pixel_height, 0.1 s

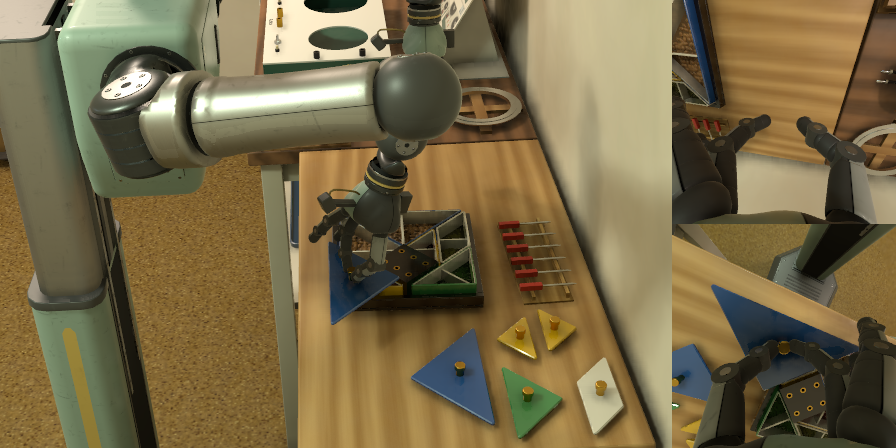R -15 931 1295, -32 94 -5, -47 -11 87, 9, tips 0 -14 144, 23 86 141, 0 12 146, -23 86 141. L 124 882 1739, 0 99 -16, 1 16 99, 29, tips 0 24 145, 23 -103 129, 0 -23 146, -23 -97 134. Camera 1036, -2 55 84, 100 4 0

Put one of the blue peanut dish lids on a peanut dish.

R356244105501501500491t500519491i500496502m500471484r500496502 L423101154500500500501t500500500i500501501m500500500r500496496
